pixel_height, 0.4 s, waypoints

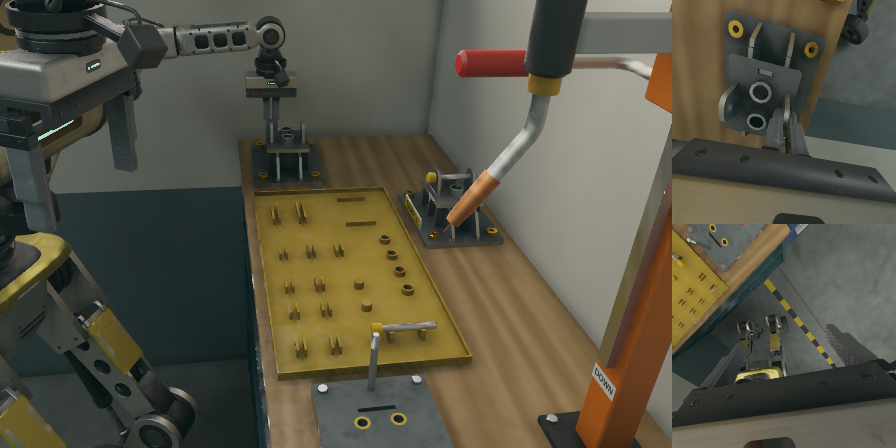R -204 258 500, 0 100 0, -27 0 -96, 110. L -125 550 1394, 0 100 0, -99 0 -14, 6. Base. Camera 653, 2 50 87, 100 -4 0

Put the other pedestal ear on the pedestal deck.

R086184395 L270125102500500500494 B500500500
